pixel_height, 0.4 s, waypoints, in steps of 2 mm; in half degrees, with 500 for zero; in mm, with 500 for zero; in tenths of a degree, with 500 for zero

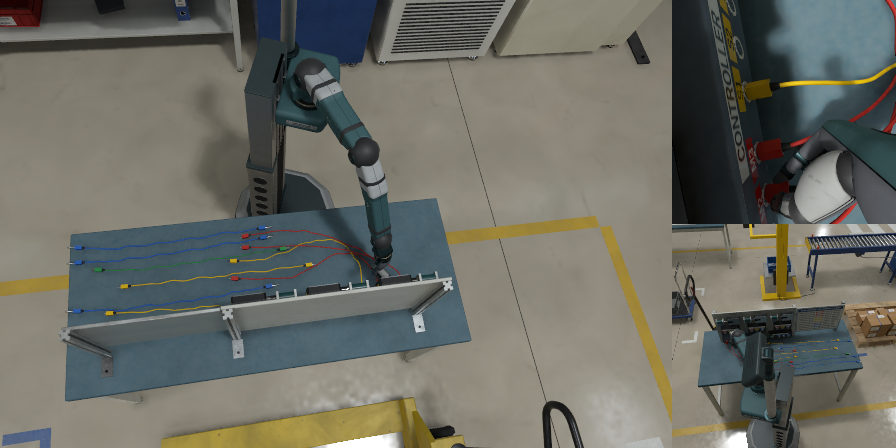R 418 1847 491, 59 43 -68, -39 89 23, 0, tips 8 38 123, 16 59 126, 7 45 63. Base. Camera 2802, 10 92 37, 99 -11 0

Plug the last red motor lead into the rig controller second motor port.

R389286478498499499514t509487501i499508499m500499510 B500500500
